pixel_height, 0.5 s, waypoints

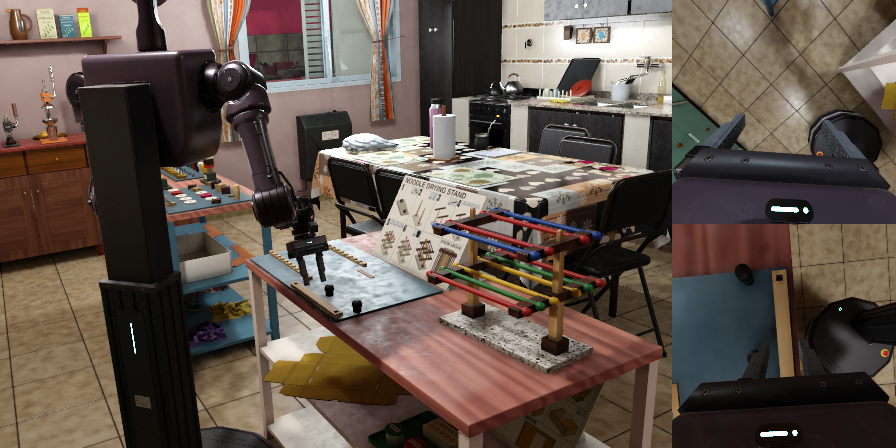R -96 650 1714, 17 93 -32, -88 0 -48, 42. L -765 544 2096, -4 99 15, 93 9 -35, 110. Base. Camera 725, -1 27 96, 100 5 0

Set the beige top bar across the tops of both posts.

R315295025 L120219180
